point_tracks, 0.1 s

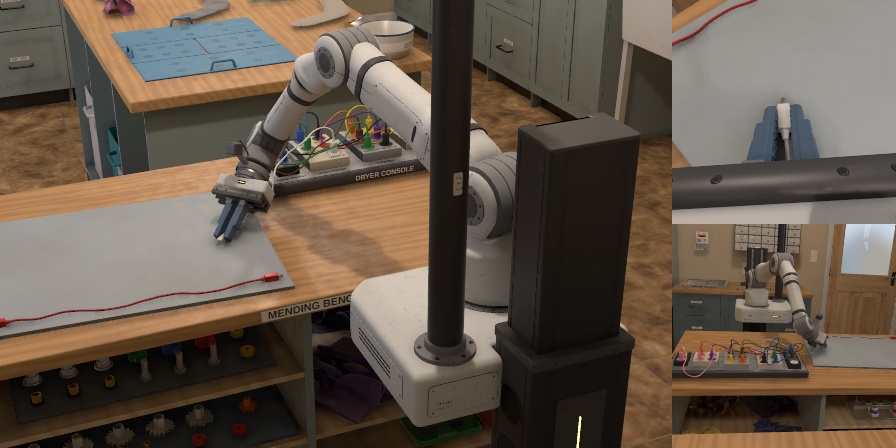R -218 19 2059, -35 84 -41, -90 -18 41, 11. Base. Camera 937, -2 -90 -44
0: (247.0, 182.1, 2.109)
1: (230.1, 234.3, 2.053)
2: (216.4, 231.4, 2.066)
base: (0.000, 0.000, 0.000)

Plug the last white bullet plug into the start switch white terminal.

0: (246.3, 180.3, 2.107)
1: (227.2, 232.2, 2.054)
2: (218.4, 230.3, 2.062)
